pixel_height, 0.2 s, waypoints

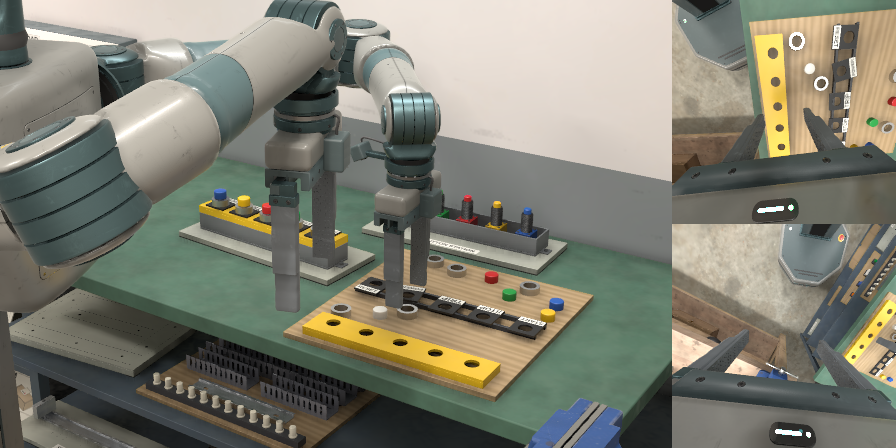R -34 509 1099, 0 100 0, 25 0 97, 128. L 101 713 1483, 0 100 1, 48 0 88, 72. Base. Camera 820, 0 38 92, 100 0 0

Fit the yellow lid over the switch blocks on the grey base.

R306271311500500500500 L398321060499508500500 B500500500
